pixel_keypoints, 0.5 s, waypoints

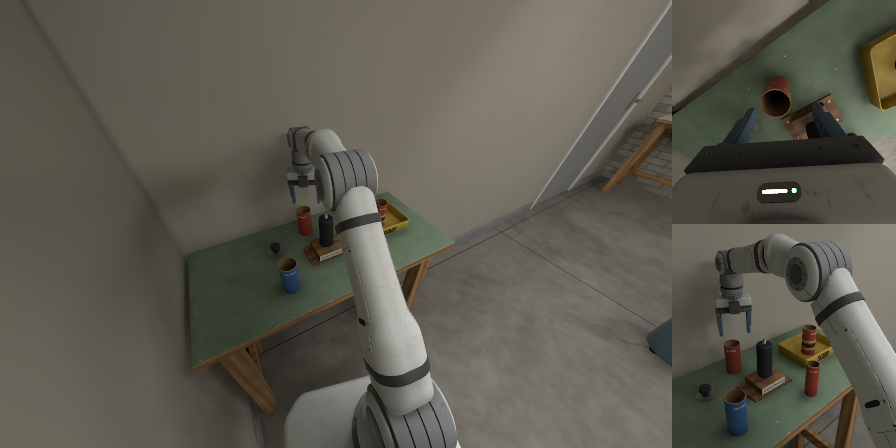R -111 -92 838, 0 77 64, 100 -2 2, 80. Base. Camera 624, 0 -77 -64

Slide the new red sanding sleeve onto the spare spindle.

R463424509452467509479467508 B500500500
